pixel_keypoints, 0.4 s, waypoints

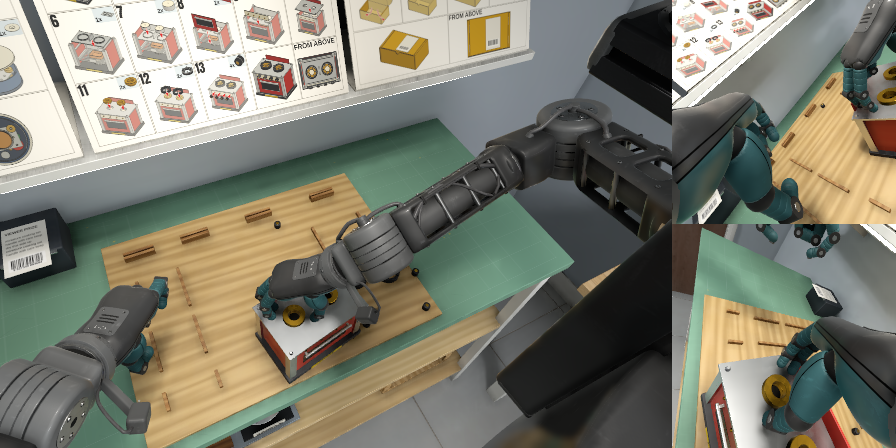R -72 145 713, -12 61 78, -99 -16 -2, 54, tips 15 10 124, 24 79 126, 6 79 125, -10 40 65. L -249 145 605, -5 38 92, -13 91 -39, 32, tips 15 -14 108, 15 -79 109, 6 -43 74, -10 -40 66. Base. Camera 798, 9 -61 -79

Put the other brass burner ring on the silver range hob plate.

R459568486481631487433620488t500498501i500500500m500501500r500500501 L287629500316686498328625501t500500500i500500500m500500499r500500500 B499500500
